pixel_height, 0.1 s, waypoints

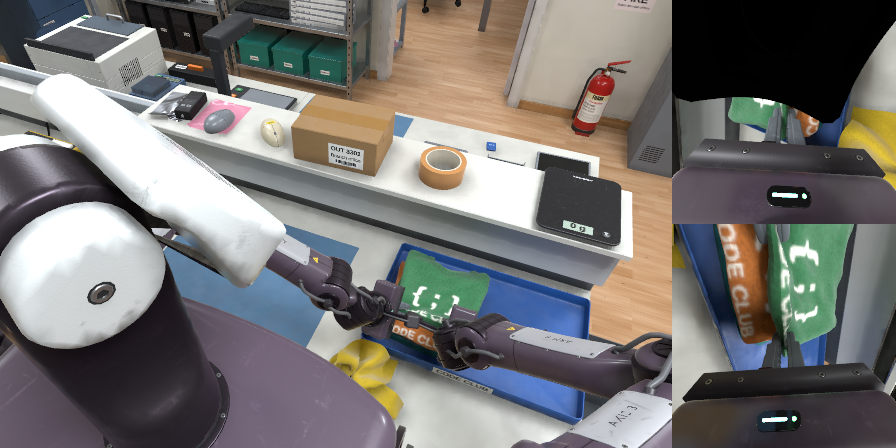R 252 864 527, 26 75 61, 30 -66 69, 8. L 140 862 575, 53 71 46, -30 66 -68, 7. Base. Camera 975, -1 72 70, 100 1 0

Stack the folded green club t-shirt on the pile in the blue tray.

R456333101497500501496 L400314103497500501498 B500500500
